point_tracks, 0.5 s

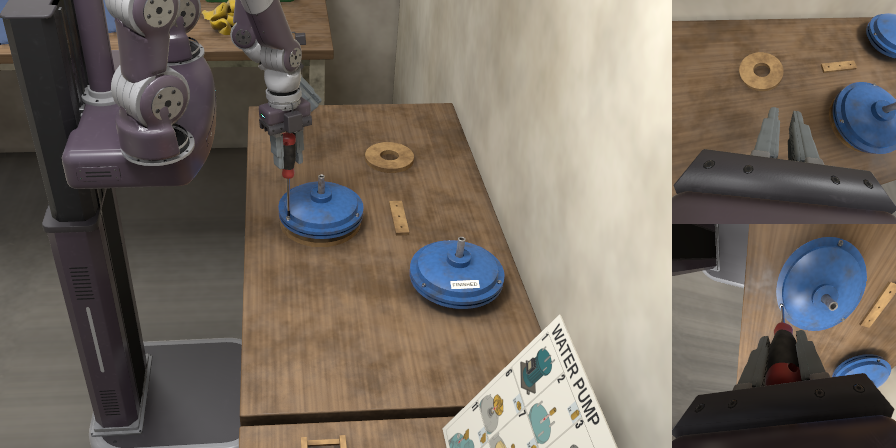R -99 -135 1613, 3 85 53, 87 -28 41, 33. L -55 -290 1867, 68 68 29, -27 59 -76, 17. Base. Camera 1080, 2 -79 -61
0: (283.5, 103.7, 1.550)
1: (275.7, 160.9, 1.602)
2: (298.5, 154.6, 1.624)
10: (276.9, 64.9, 1.833)
11: (309.7, 105.5, 1.853)
12: (314.1, 98.3, 1.881)
base: (0.000, 0.000, 0.000)

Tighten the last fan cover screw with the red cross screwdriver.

0: (280.3, 105.9, 1.540)
1: (287.6, 159.7, 1.606)
2: (286.7, 154.1, 1.622)
10: (277.0, 64.6, 1.832)
11: (309.8, 105.1, 1.853)
12: (314.2, 97.9, 1.881)
